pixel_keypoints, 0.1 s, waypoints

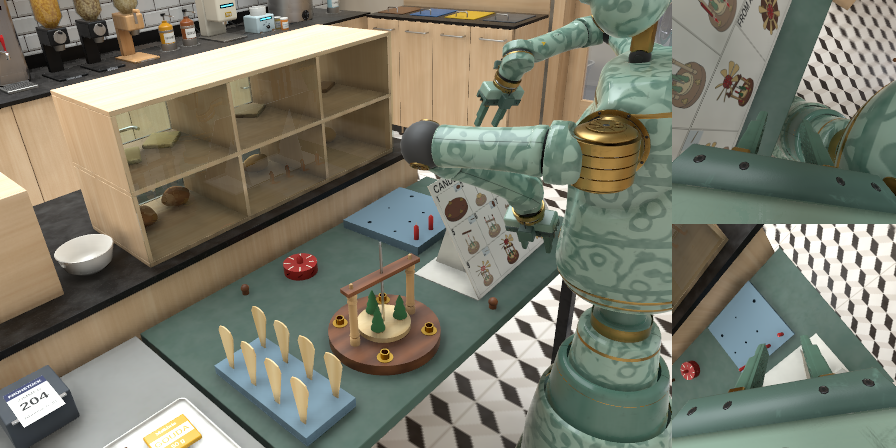R 423 -286 1625, -20 67 71, 95 -6 32, 46. L 485 51 1398, 37 60 71, 81 16 -56, 46. Base. Camera 853, -7 -88 -48

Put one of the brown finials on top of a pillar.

R666293500639347500659347500 L690477496711527496684519496 B500500499
